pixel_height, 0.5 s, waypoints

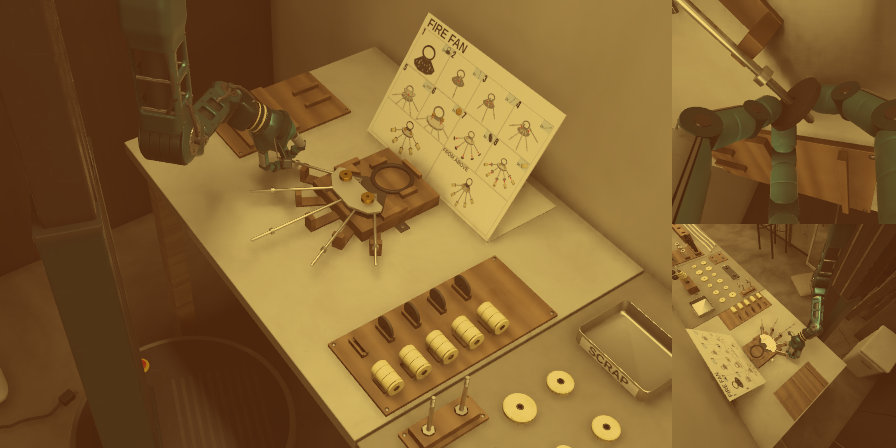R -91 1274 1464, 22 90 39, -97 16 17, 15, tips 0 -11 153, 24 14 152, -7 4 152. Base. Camera 1324, 1 71 70, 100 -1 0

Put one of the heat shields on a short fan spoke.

R290154049500500500486t500510495i500500500m506496496 B500500500
